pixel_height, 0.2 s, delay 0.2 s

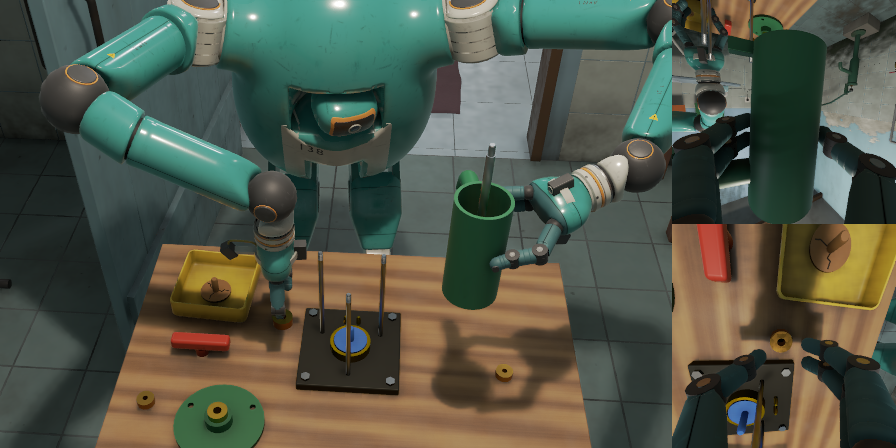R -96 985 908, 0 99 11, -3 -11 99, 38, tips 0 -28 145, 12 27 146, -12 27 147. L 186 739 778, -90 22 -39, 40 0 -92, 67, tips 0 43 145, 12 -41 146, -12 -42 147. Base. Camera 1049, 0 67 74, 100 1 0

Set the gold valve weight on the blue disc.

R280306039500500500500t500500500i500500500m500500500 L482237314500500500485t500453482i500540488m500541488 B500500500
